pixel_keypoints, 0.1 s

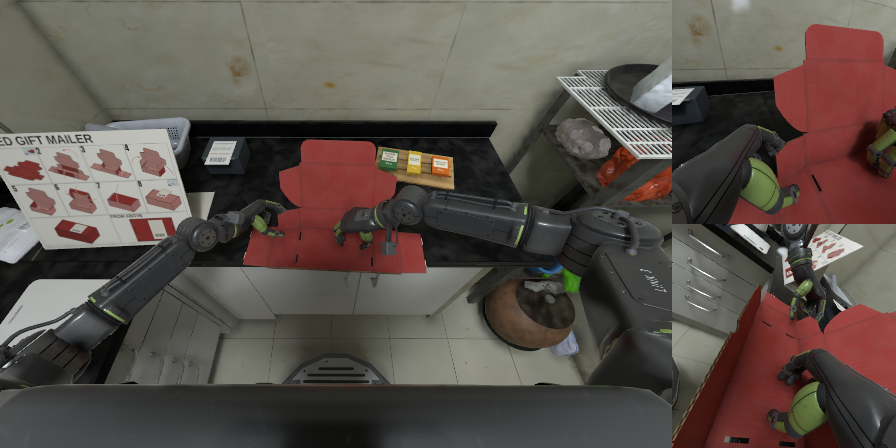R 45 52 697, -3 56 83, -94 -29 17, 41, tips 15 19 124, 24 75 125, 6 75 125, -10 40 66, -21 40 59. L -153 2 711, 65 39 65, -5 88 -48, 39, tips 15 -20 124, 23 -75 125, 6 -73 125, -10 -40 67, -21 -39 60. Base. Head 0 55. Camera 1413, 0 -57 -82

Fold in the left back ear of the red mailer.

R520495512528538509504527511t504499501i500499500m500500500r500500500l500500500 L412479471448520477452495472t500500500i500501500m500500500r500500500l499500500
